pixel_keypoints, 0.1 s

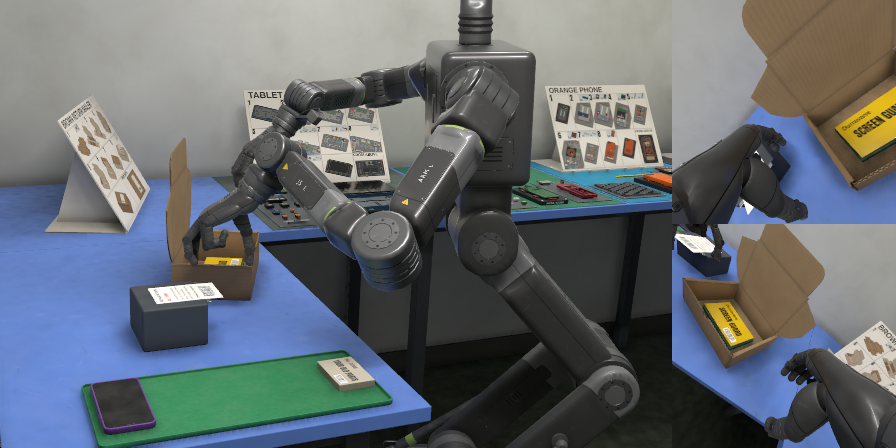R -167 -82 1999, -4 96 27, -90 8 -42, 62, tips 15 8 124, 21 85 125, 4 85 125, -12 86 122, -27 88 109. L -207 62 1621, -4 96 28, 100 3 3, 85, tips 16 3 124, 24 -97 125, 6 -96 125, -10 -40 66, -21 -39 60. Base. Camera 623, 4 -96 -28

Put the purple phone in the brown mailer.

R426365500441442499409446501t500500500i500500500m500500500r500500500 L377467464405565466348564464t500496500i500503500m500502500r500500500l500499499 B500500500
